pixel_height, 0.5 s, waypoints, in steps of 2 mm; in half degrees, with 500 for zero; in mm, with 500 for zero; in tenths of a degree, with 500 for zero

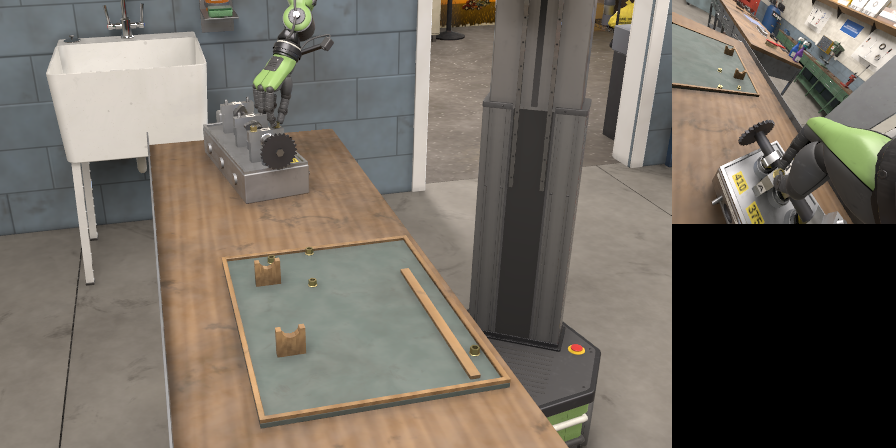R -139 543 1684, -1 100 -1, -60 -2 -80, 2, tips 15 35 124, 17 58 126, 7 45 69, -11 42 62. Base. Camera 1562, -1 43 90, 100 1 0

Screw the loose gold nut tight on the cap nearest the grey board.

R275119510500501500504t492498500i509501500m500499499r500500499 B500500500
